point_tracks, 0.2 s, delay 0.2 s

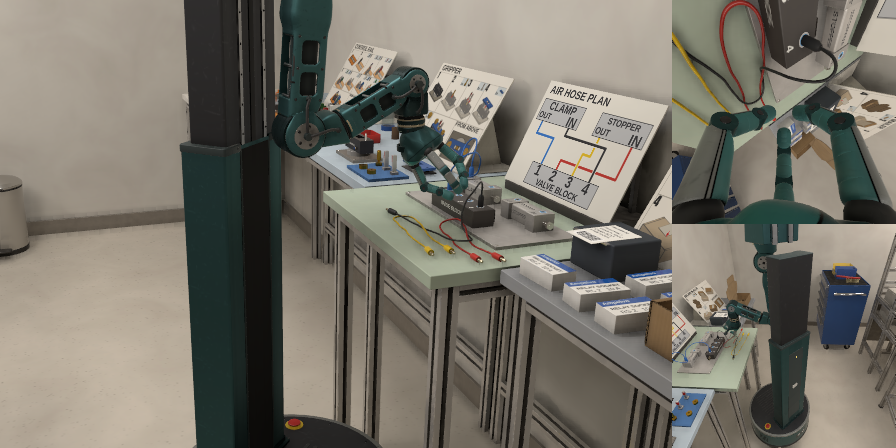R 252 -76 1623, 62 78 -6, 64 -55 -54, 24, tips 0 -20 152, 18 10 153, -18 10 152. Base. Camera 535, 1 -95 -31
0: (418.6, 143.3, 1.630)
1: (446.8, 193.2, 1.635)
2: (461.9, 181.1, 1.611)
3: (0.000, -0.020, 0.152)
4: (0.018, 0.010, 0.153)
5: (-0.018, 0.010, 0.152)
base: (0.000, 0.000, 0.000)

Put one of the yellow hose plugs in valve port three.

0: (413.3, 166.8, 1.604)
1: (442.4, 217.5, 1.598)
2: (458.2, 204.1, 1.603)
3: (0.000, -0.020, 0.153)
4: (0.018, 0.011, 0.153)
